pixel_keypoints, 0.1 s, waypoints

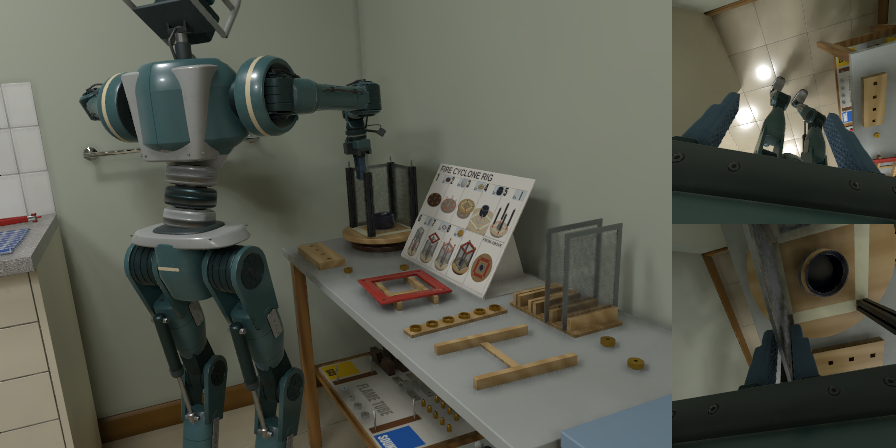R 83 -159 1865, 13 96 24, 35 18 -92, 16. L -446 -299 1799, 8 97 23, 99 -4 -15, 91. Base. Camera 1251, -8 -97 -23

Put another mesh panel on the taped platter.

R519337490520393491524393490 L355301500376357500343360500 B500500500
